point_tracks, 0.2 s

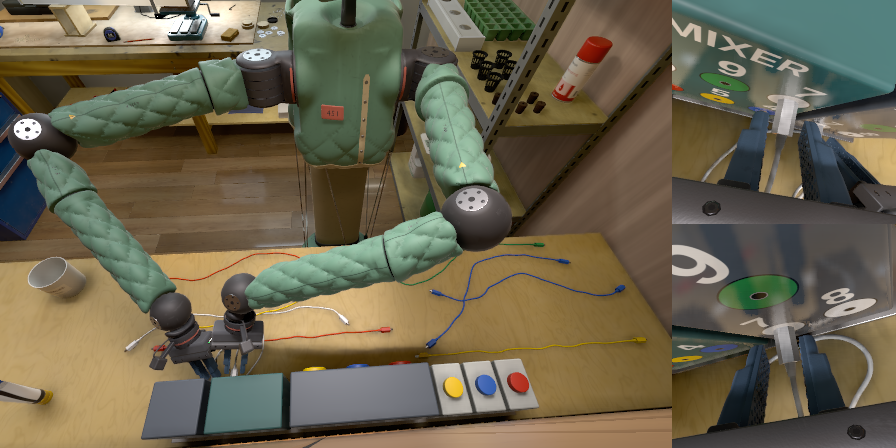R -326 394 789, 32 89 31, -94 25 24, 25. L -245 347 737, -18 93 31, -96 -10 -27, 25. Base. Camera 1909, 2 -57 -82
0: (187.7, 338.9, 0.751)
1: (216.8, 373.4, 0.783)
2: (202.5, 375.6, 0.794)
10: (238.1, 325.1, 0.699)
11: (224.4, 366.2, 0.731)
12: (243.6, 365.6, 0.743)
base: (0.000, 0.000, 0.000)

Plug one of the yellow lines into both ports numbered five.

0: (181.9, 327.0, 0.735)
1: (208.6, 364.9, 0.765)
2: (194.2, 365.7, 0.778)
10: (239.0, 312.3, 0.696)
11: (228.0, 355.5, 0.727)
12: (247.4, 353.4, 0.741)
